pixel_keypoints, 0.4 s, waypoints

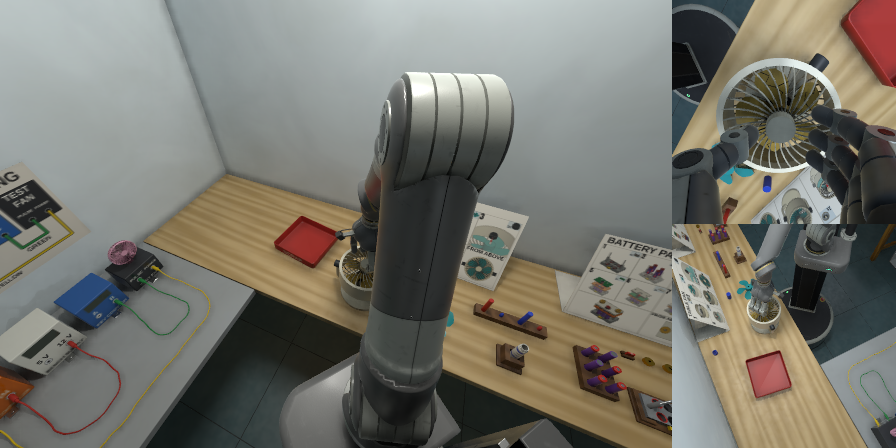R 99 109 853, -1 66 75, -17 -74 65, 58, tips 0 -42 176, 30 40 178, 0 40 178, -30 40 178. Base. Head -27 46. Camera 891, 0 -70 -72

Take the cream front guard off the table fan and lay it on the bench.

R532521521532571517525538522t500500500i500500500m500500500r500501501 B500500500
